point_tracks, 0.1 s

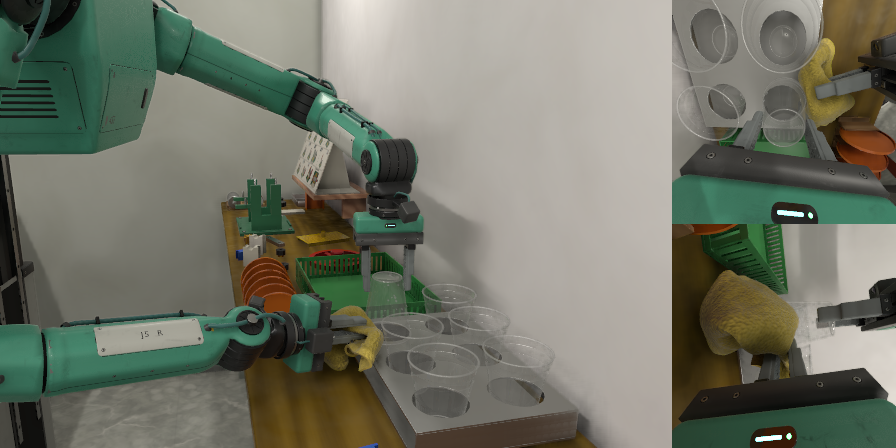R 34 170 882, 82 4 58, 14 -98 -14, 12. L 87 101 916, 1 97 23, -100 2 -7, 58. Base. Camera 452, 0 -97 -23
0: (292.8, 332.6, 0.813)
1: (354.2, 335.9, 0.885)
2: (357.1, 317.4, 0.880)
10: (387.1, 213.2, 0.888)
11: (363.1, 282.6, 0.913)
12: (408.6, 281.2, 0.919)
base: (0.000, 0.000, 0.000)

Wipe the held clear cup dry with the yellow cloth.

0: (288.8, 326.2, 0.826)
1: (349.9, 329.0, 0.897)
2: (352.3, 313.3, 0.893)
10: (386.4, 215.1, 0.889)
11: (362.8, 284.2, 0.914)
12: (406.9, 283.1, 0.920)
